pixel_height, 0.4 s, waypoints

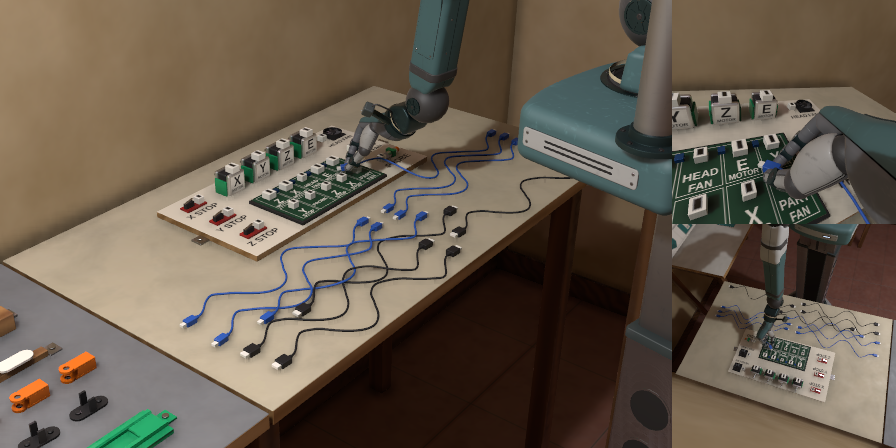R 23 828 1720, -50 86 -5, -15 -3 99, 1, tips 18 35 124, 16 57 126, 6 45 63. Base. Camera 867, 0 49 87, 100 1 0

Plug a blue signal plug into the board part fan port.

R350163038500500500499t498511497i502489496m500500500 B500500500
